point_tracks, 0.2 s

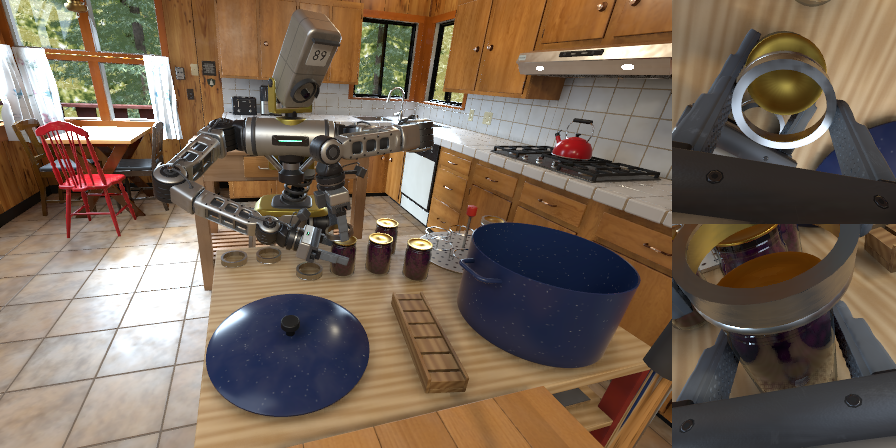R 21 78 875, 95 30 8, -5 40 -91, 67. L 8 15 840, 14 88 45, 30 40 -87, 70. Base. Camera 482, 5 -91 -41
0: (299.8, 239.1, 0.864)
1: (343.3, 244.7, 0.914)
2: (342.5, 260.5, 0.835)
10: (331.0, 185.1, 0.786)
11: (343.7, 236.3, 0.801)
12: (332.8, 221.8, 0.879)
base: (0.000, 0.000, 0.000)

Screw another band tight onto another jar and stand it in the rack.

0: (299.8, 239.1, 0.865)
1: (343.2, 245.8, 0.908)
2: (342.6, 259.2, 0.841)
10: (333.4, 189.1, 0.792)
11: (345.2, 238.7, 0.813)
12: (335.7, 226.0, 0.880)
